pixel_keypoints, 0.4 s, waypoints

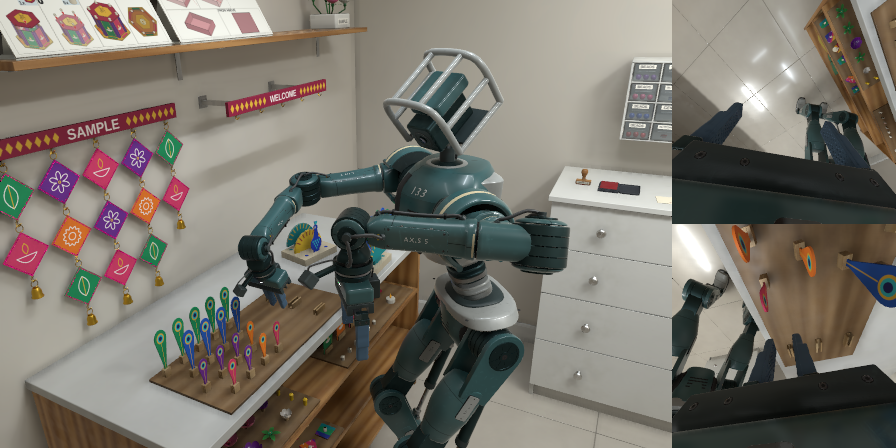R -158 212 1456, 22 73 64, -87 -15 47, 24. L 34 201 977, 3 93 37, -19 -36 91, 110. Base. Camera 1632, -3 -93 -37

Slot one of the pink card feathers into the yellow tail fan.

R426590475447634480434629479 L516575500510635500526693500 B500500500
